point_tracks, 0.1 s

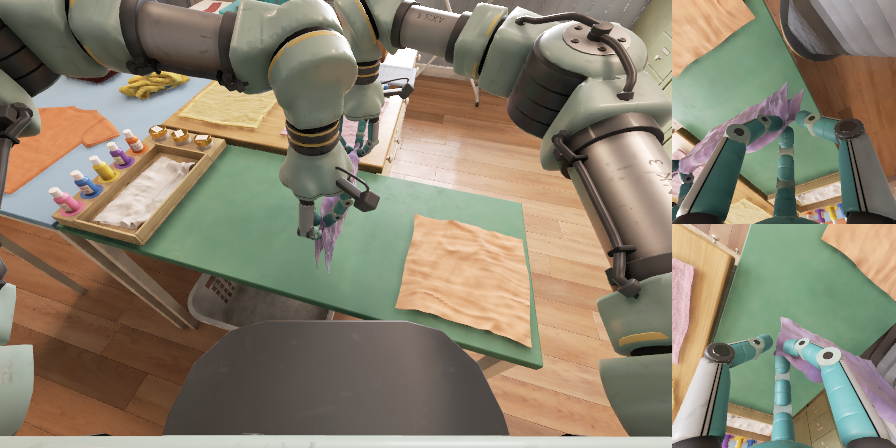R 42 -157 605, 0 62 79, -30 75 -59, 12, tips 0 -24 147, 8 3 146, -9 3 146. L -25 -5 455, 1 62 79, -30 75 -59, 11, tips 0 24 146, 9 -5 147, -7 -1 145. Base. Head 0 52. Camera 554, 0 -62 -79
0: (358.7, 92.5, 0.511)
1: (357.0, 143.7, 0.615)
2: (353.2, 152.7, 0.596)
3: (0.000, -0.024, 0.147)
4: (0.008, 0.003, 0.146)
5: (-0.009, 0.003, 0.146)
10: (314.5, 159.4, 0.360)
11: (315.9, 227.1, 0.446)
12: (322.4, 212.3, 0.464)
13: (0.000, 0.024, 0.146)
14: (0.009, -0.005, 0.147)
15: (-0.007, -0.001, 0.145)
base: (0.000, 0.000, 0.000)
head: (0.000, 0.900)

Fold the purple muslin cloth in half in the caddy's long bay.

0: (358.7, 92.4, 0.511)
1: (356.3, 145.3, 0.611)
2: (353.9, 151.0, 0.599)
4: (0.004, 0.002, 0.144)
5: (-0.003, 0.002, 0.144)
10: (314.5, 159.4, 0.360)
11: (317.1, 224.4, 0.449)
12: (321.3, 214.9, 0.461)
13: (0.000, 0.024, 0.147)
14: (0.003, -0.002, 0.144)
15: (-0.004, -0.002, 0.144)
